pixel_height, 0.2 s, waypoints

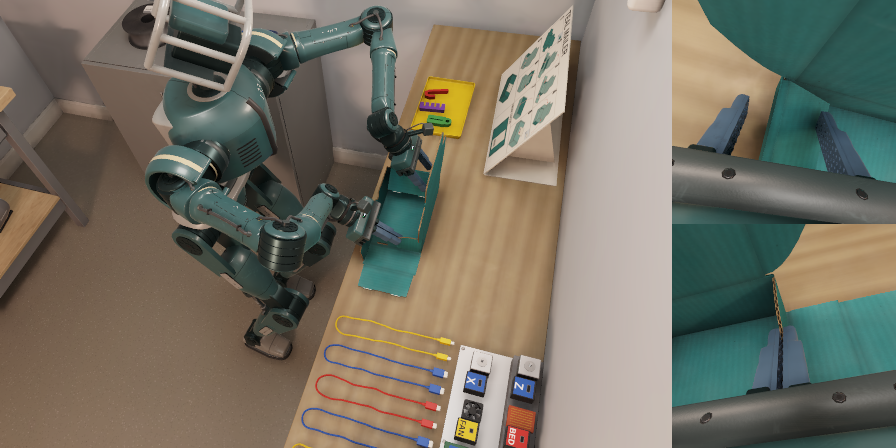R 45 1154 766, 81 53 -25, -29 1 -96, 2. L 135 1139 950, 53 84 -15, -27 -1 -96, 66. Base. Camera 1198, -7 81 58, 100 9 0

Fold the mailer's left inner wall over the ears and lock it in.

R395238041500499500498 L425179042500501498482 B500500500
